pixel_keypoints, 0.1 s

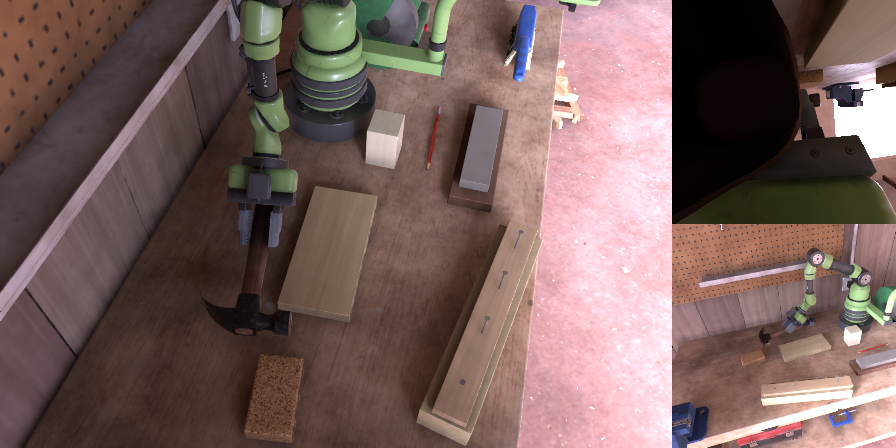R -114 20 896, -8 100 5, 100 8 -2, 31. Camera 796, 0 -62 -78

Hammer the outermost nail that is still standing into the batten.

R441398475435522449449522455
